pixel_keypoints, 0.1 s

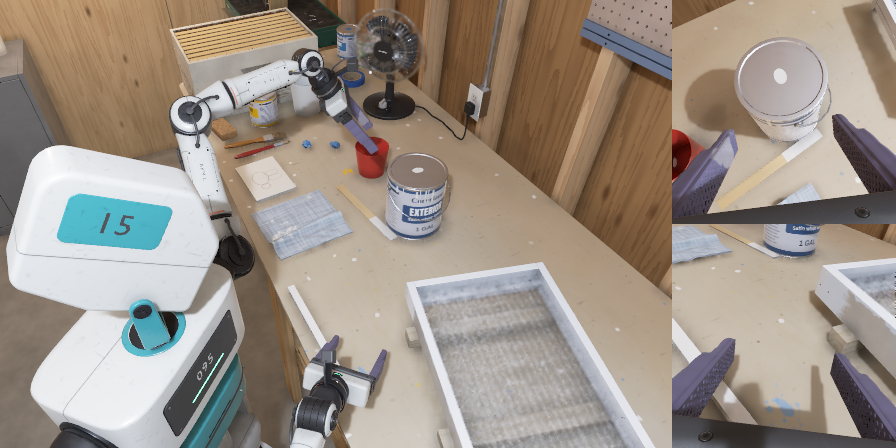R 50 278 1125, 33 -23 92, 93 22 -28, 100. L 88 -230 1325, 60 56 58, 7 68 -73, 100. Camera 1057, -3 -73 -68

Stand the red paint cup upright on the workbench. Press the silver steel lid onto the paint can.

done
